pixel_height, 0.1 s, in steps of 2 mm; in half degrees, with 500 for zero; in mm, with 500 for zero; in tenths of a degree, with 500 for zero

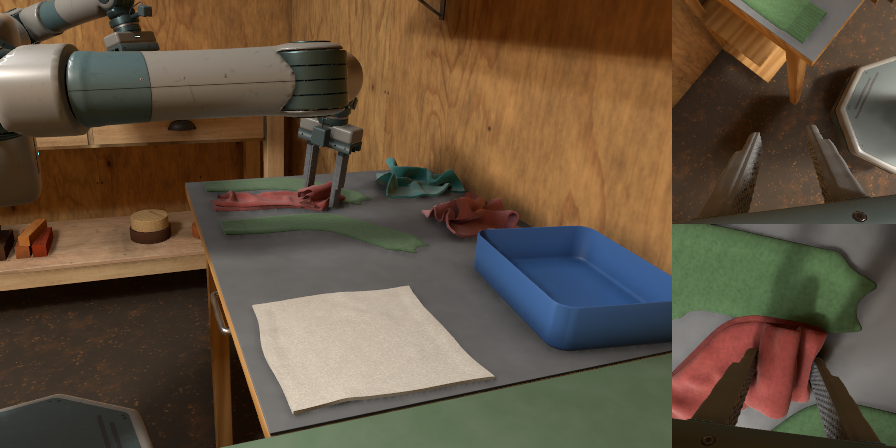R -20 383 1184, -12 99 8, 83 14 -55, 58. L -448 233 1442, 31 94 -15, -42 0 -91, 48. Base. Camera 1203, 1 35 94, 100 -3 0

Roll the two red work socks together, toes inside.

R323196410501500502496 B500500500
